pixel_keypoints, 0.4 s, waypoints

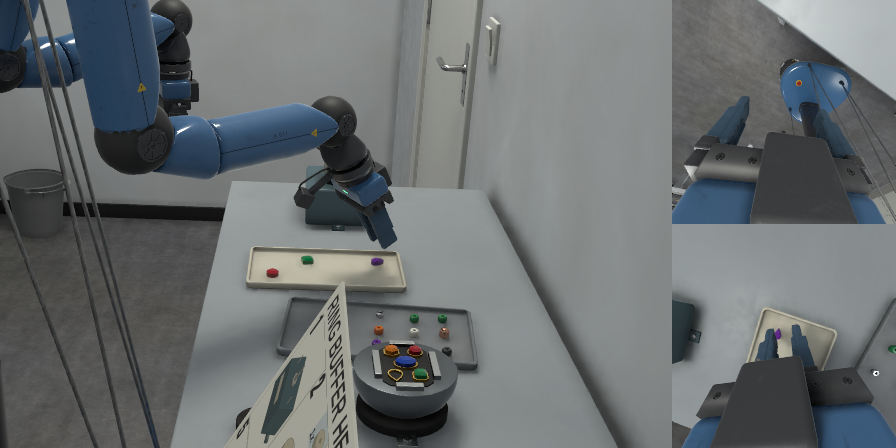R 73 17 1467, 36 75 55, 50 35 -80, 23. L -300 -150 1675, -5 93 38, 35 37 -86, 94. Base. Camera 1486, 5 -93 -37

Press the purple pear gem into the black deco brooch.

R518440516535517516549531517 L336282500 B500500500
